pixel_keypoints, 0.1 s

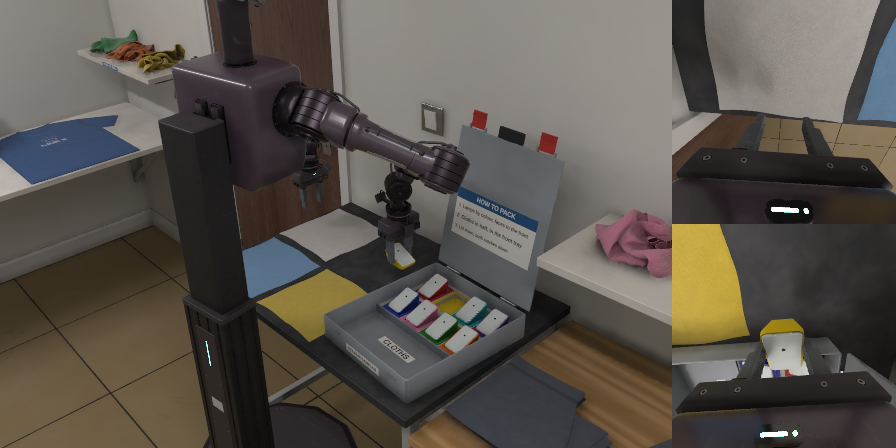R 175 85 1968, 6 87 48, 81 -33 49, 49. L -78 -74 2365, 7 88 47, -77 35 -54, 51. Base. Camera 1137, -6 -88 -48

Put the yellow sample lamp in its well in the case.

R565491491557554494576544488 L472416500466472499485459501 B500500500
